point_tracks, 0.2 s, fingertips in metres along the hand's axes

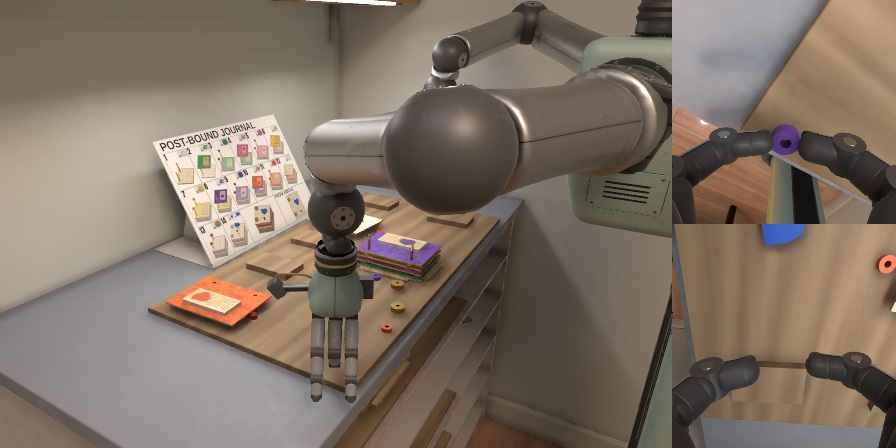R 234 -84 1248, -1 93 37, -93 -14 34, 29, tips 0 -25 129, 23 103 129, 0 21 131, -23 98 133. L -1 197 774, -1 93 37, 2 -37 93, 15, tips 0 18 128, 23 -91 138, 0 -14 130, -23 -91 138. Base. Camera 1373, 1 -93 -37
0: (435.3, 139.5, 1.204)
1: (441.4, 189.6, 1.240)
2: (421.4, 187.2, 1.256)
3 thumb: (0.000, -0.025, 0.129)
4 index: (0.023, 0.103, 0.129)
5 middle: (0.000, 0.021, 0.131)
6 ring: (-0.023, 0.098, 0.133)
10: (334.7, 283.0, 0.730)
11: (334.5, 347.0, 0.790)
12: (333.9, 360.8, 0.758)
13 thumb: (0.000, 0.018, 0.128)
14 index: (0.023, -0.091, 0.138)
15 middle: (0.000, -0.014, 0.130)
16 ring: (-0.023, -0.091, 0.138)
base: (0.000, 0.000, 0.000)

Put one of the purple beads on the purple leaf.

0: (435.3, 139.4, 1.204)
1: (441.3, 189.6, 1.240)
2: (421.5, 187.2, 1.256)
3 thumb: (0.000, -0.024, 0.129)
5 middle: (0.000, 0.022, 0.131)
6 ring: (-0.023, 0.100, 0.131)
10: (335.6, 280.9, 0.734)
11: (335.1, 347.5, 0.787)
12: (334.8, 355.4, 0.769)
13 thumb: (0.000, 0.016, 0.128)
14 index: (0.023, -0.092, 0.137)
15 middle: (0.000, -0.012, 0.129)
